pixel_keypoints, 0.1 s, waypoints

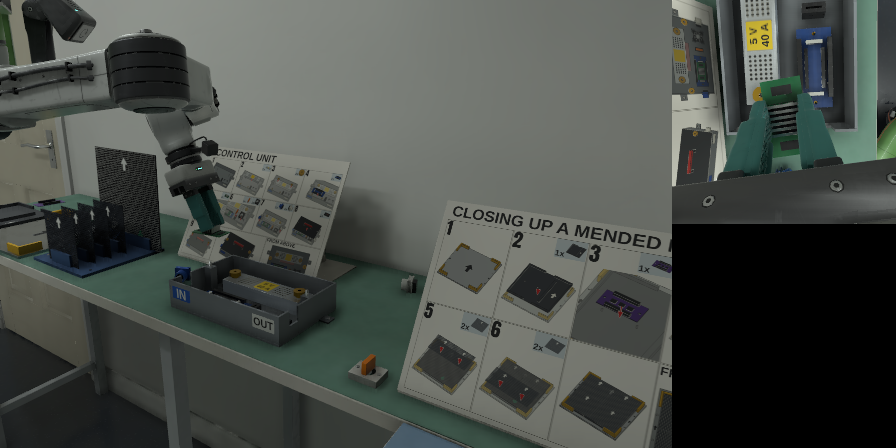R -253 -3 1015, 37 93 8, -44 25 -86, 25. Base. Camera 452, 1 -96 -29

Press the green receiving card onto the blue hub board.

R361476467386559451379564473 B500499500
